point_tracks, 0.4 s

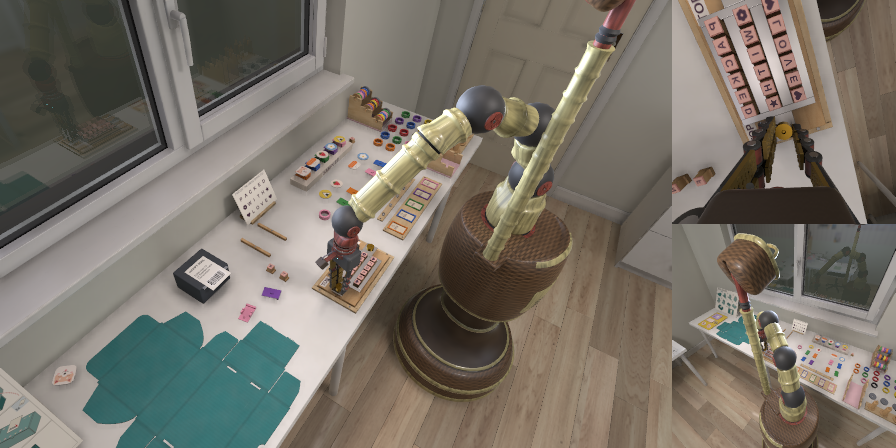R 13 184 1259, -6 69 72, 67 56 -48, 24. Base. Camera 1085, 7 -69 -72
0: (342.0, 258.7, 1.172)
1: (334.4, 278.7, 1.269)
2: (344.1, 287.8, 1.248)
base: (0.000, 0.000, 0.000)

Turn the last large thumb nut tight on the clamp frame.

0: (342.0, 258.8, 1.172)
1: (331.8, 278.2, 1.271)
2: (346.2, 288.9, 1.247)
